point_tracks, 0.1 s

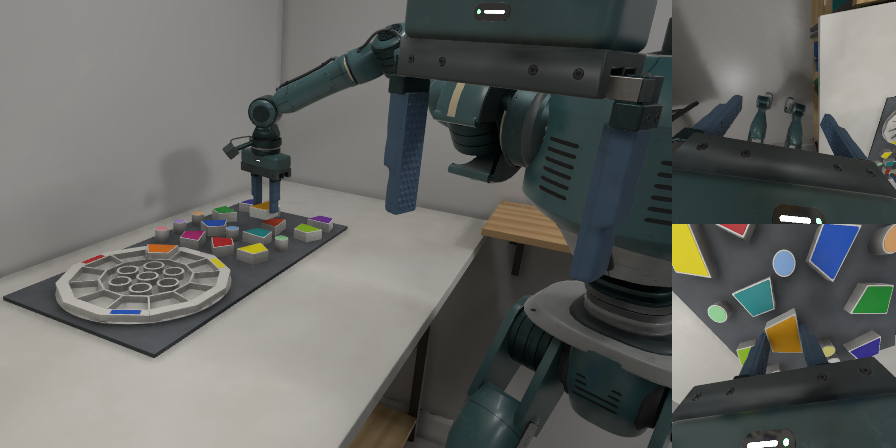R -158 -43 1190, -5 93 37, -77 -27 57, 41. L 83 -3 297, -7 94 32, -67 -28 68, 110. Base. Camera 1215, 7 -94 -32
0: (264.7, 151.4, 1.146)
1: (274.3, 207.1, 1.172)
2: (255.3, 200.4, 1.207)
10: (522.0, -14.3, 0.259)
11: (395.7, 190.5, 0.342)
12: (600.5, 256.2, 0.253)
base: (0.000, 0.000, 0.000)

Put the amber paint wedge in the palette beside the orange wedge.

0: (244.9, 155.5, 1.093)
1: (250.9, 213.8, 1.118)
2: (242.1, 206.0, 1.159)
10: (522.4, -14.3, 0.258)
11: (395.8, 190.5, 0.342)
12: (600.7, 256.5, 0.253)
